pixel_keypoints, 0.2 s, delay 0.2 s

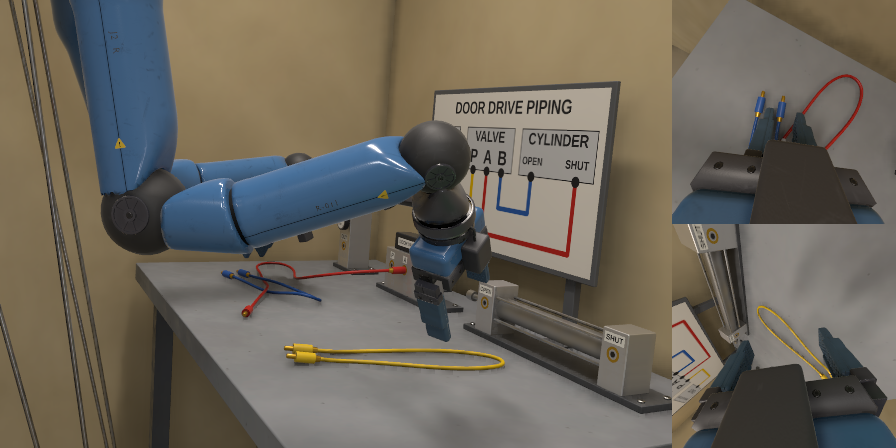R 152 94 882, 22 74 64, -56 63 -53, 94. L -176 54 1519, -47 70 54, 74 -3 68, 30. Base. Camera 321, 7 -99 -13

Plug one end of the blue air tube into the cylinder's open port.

R608506499640565499597659499 L437494506423550506404553506 B500500500
